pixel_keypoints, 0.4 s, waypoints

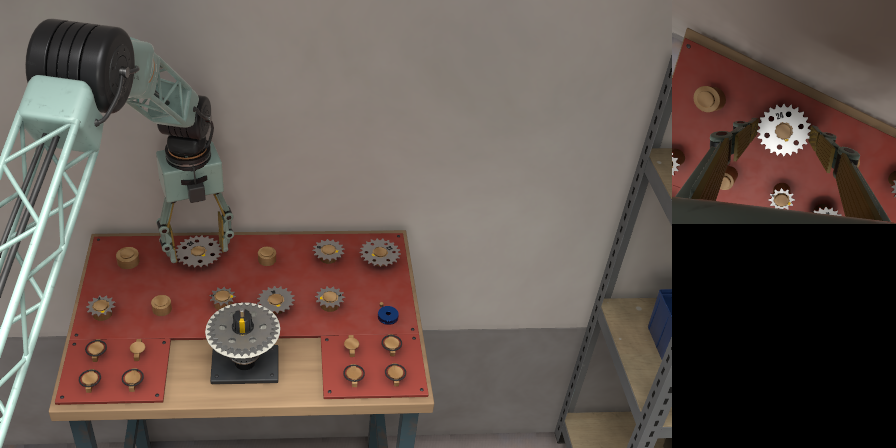R -300 47 1930, -2 76 65, 94 -20 27, 99. Base. Camera 1343, 3 -76 -65

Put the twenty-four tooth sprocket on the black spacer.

R362458469340530471391517468
